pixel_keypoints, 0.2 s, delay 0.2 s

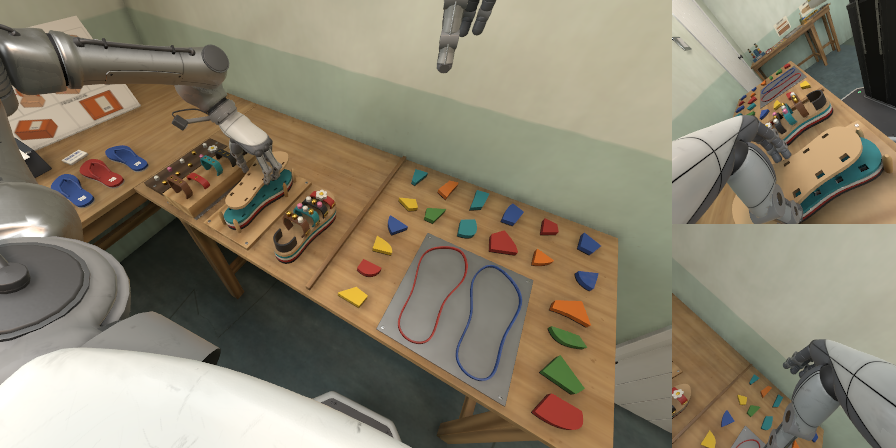R 140 -228 355, 0 62 79, 41 -72 56, 104, tips 9 -10 133, 25 112 135, 7 113 135, -11 113 131. L -196 -126 727, 3 62 78, -91 -31 28, 60, tips 11 -5 133, 26 -79 135, 7 -83 135, -11 -47 60. Base. Head 24 52. Camera 576, 0 -62 -79

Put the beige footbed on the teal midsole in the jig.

R652084501601253500620200500 L405370489409425490428438489t501489500i500504499m500505499r500500500 B500500500
